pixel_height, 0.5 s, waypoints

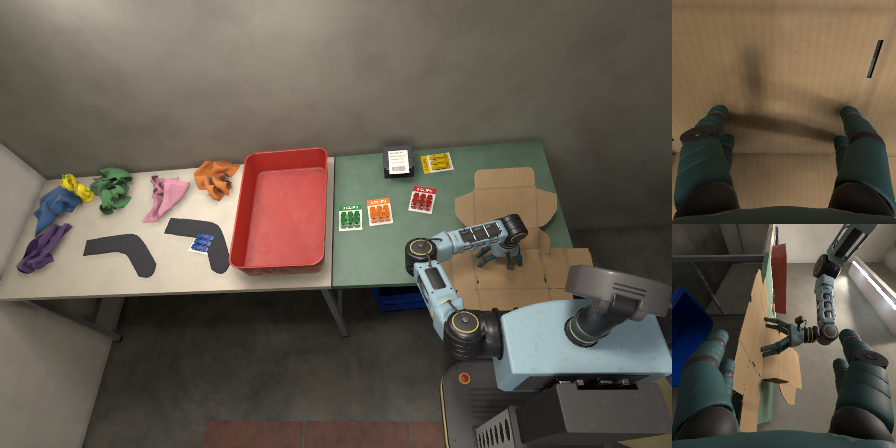R 556 1315 397, -86 -2 50, 2 -100 -1, 112, tips 19 -66 131, 19 66 131, -19 66 131, -19 -66 131. L 373 1375 623, 0 100 0, -100 0 4, 112, tips 19 67 131, 19 -66 131, -19 -66 131, -19 67 131. Base. Camera 1390, -13 85 51, 99 15 0

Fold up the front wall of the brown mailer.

R555308056500500501500t500501500i500500500m500500500r500501500 L498260005500500500499t499498501i500501501m500502501r500495502 B500500500
